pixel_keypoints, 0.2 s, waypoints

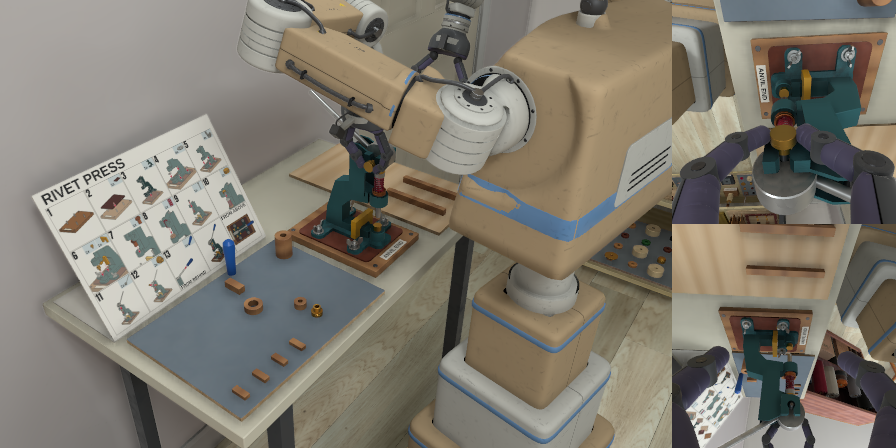R 214 -276 1465, -27 94 20, 80 33 -50, 89, tips 0 -53 146, 0 53 146. L 63 -115 1288, 12 72 68, -80 -34 50, 19, tips 0 17 145, 0 -18 147. Base. Camera 853, 0 -83 -56

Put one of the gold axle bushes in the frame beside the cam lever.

R612230500574302501619321499i500500500 L526332500522404501541415499t500503500i500497500 B500500500
